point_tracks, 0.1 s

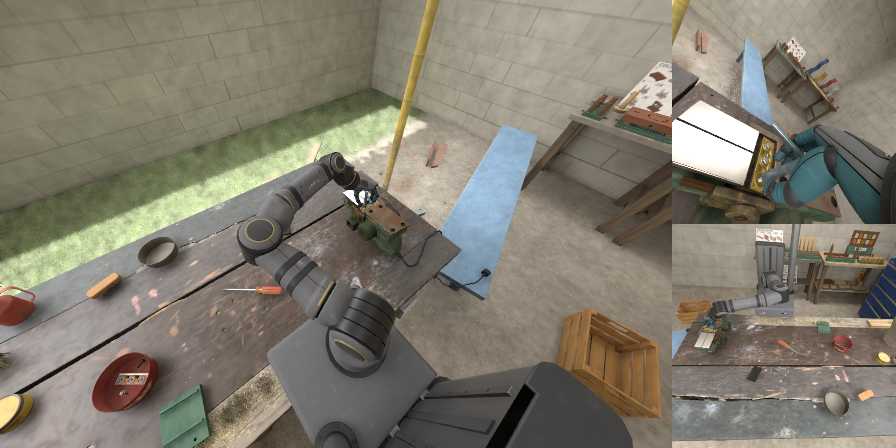R 107 -81 814, 9 65 75, 98 -20 6, 26, tips 13 20 104, 20 58 105, 6 59 105. Base. Head -38 52. Camera 1559, 0 -62 -78
0: (364.6, 173.5, 0.724)
1: (358.1, 201.9, 0.812)
2: (370.5, 199.3, 0.815)
3: (0.013, 0.020, 0.104)
4: (0.020, 0.058, 0.105)
5: (0.006, 0.059, 0.105)
base: (0.000, 0.000, 0.000)
head: (-0.669, 0.899)

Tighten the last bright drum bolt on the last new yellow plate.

0: (365.9, 169.5, 0.710)
1: (356.1, 198.8, 0.799)
2: (373.1, 195.6, 0.804)
3: (0.013, 0.009, 0.104)
4: (0.020, 0.069, 0.105)
5: (0.006, 0.069, 0.105)
head: (-0.667, 0.899)
